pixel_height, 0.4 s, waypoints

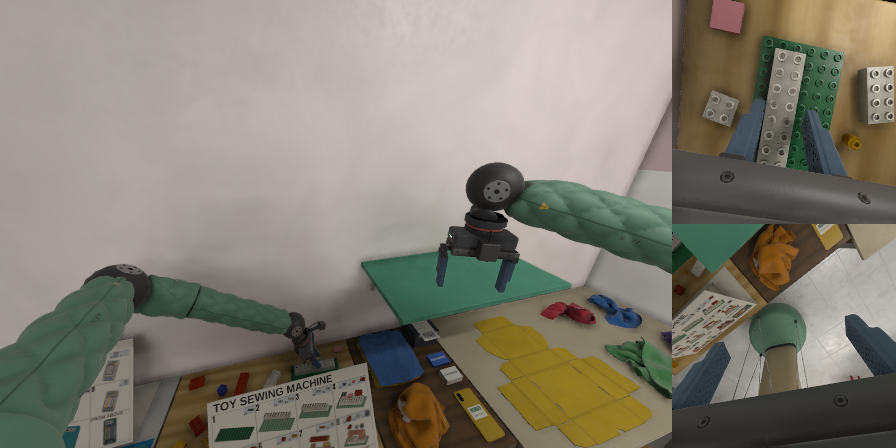R 289 292 408, 0 100 0, 99 0 -17, 110. L -75 818 637, 39 92 6, 16 0 -99, 36. Base. Camera 874, 0 36 93, 100 0 0

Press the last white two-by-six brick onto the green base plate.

R468282581500500500500 L292366061499527524546 B500500500
